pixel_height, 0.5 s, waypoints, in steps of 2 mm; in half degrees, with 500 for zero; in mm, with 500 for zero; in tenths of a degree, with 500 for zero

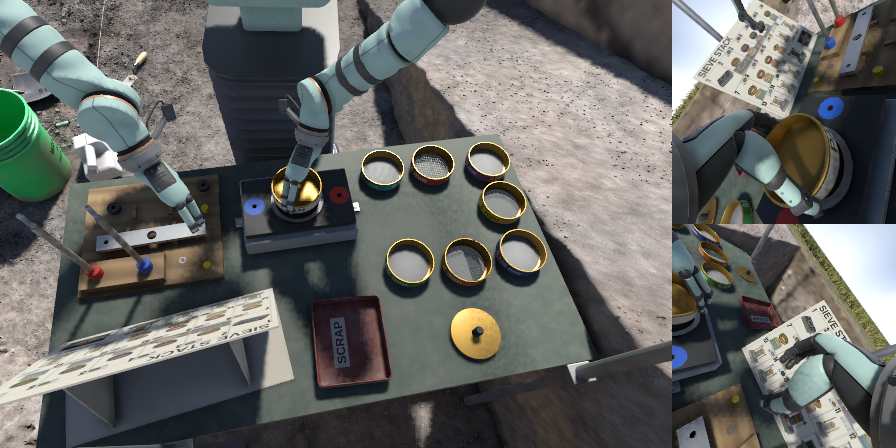R -235 647 355, 0 100 0, 64 0 -77, 50, tips 13 8 104, 17 71 105, 4 71 105. L -49 743 470, 0 100 0, 33 0 94, 81, tips 13 19 99, 17 -95 101, 4 -93 103. Base. Camera 1587, 4 89 46, 100 -4 0

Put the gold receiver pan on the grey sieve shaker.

R186210471500500500499t500500500i500500500m500500500 L297187423t498491503i499512504m501508501 B500500500
